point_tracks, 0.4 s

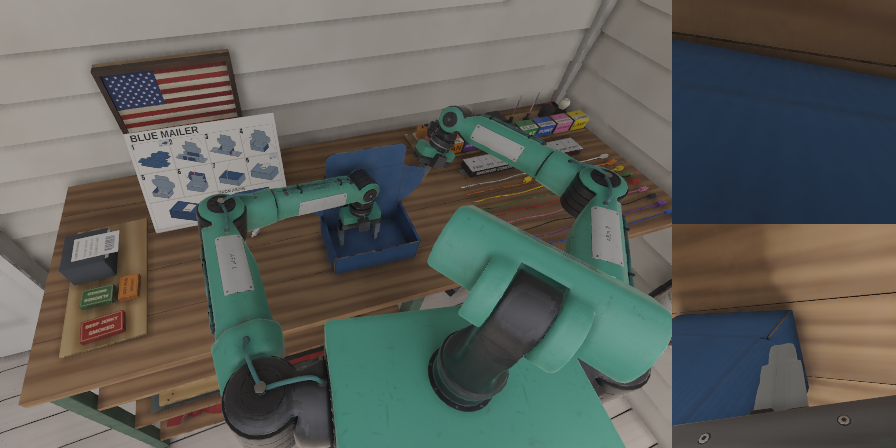R 243 -131 1092, -39 72 57, 88 12 46, 0. L 68 41 1106, -1 67 74, 97 -19 18, 95. Base. Camera 893, 2 -64 -77
0: (437.2, 146.1, 1.024)
1: (412.7, 179.1, 1.087)
2: (417.9, 180.2, 1.096)
10: (359.4, 208.8, 1.017)
11: (375.0, 232.6, 1.116)
12: (339.1, 239.9, 1.096)
base: (0.000, 0.000, 0.000)

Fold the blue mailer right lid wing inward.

0: (440.3, 154.6, 1.001)
1: (413.8, 185.8, 1.070)
2: (418.9, 186.7, 1.080)
10: (358.3, 212.9, 1.032)
11: (374.1, 236.3, 1.130)
12: (338.5, 243.7, 1.110)
